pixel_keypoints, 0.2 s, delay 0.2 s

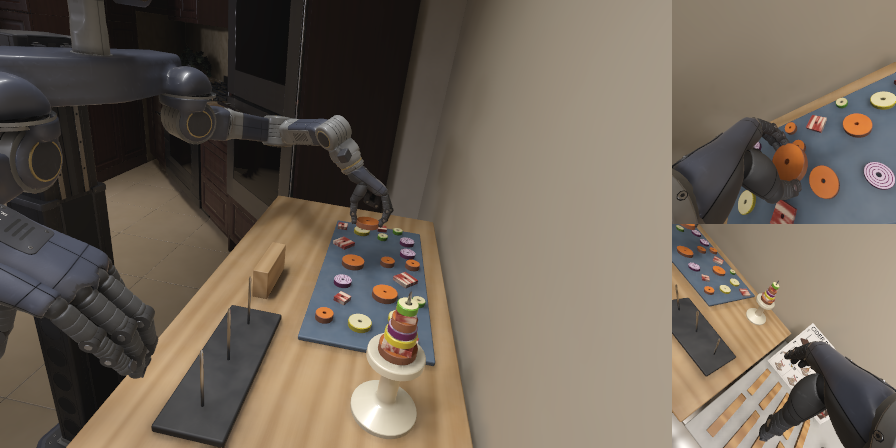R -231 106 346, -13 90 42, 98 4 21, 96, tips 15 -12 123, 21 106 124, 4 106 125, -13 107 122, -28 104 102. L 83 -10 1024, -12 95 30, -99 -10 -6, 50, tips 15 -13 125, 23 -78 125, 6 -78 125, -10 -40 58, -21 -40 53. Base. Camera 542, 12 -90 -42

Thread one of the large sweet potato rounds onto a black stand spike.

R211496499 L522423400503497404527501403t501488499i499506499m500506499r500499498l500499499 B500500500
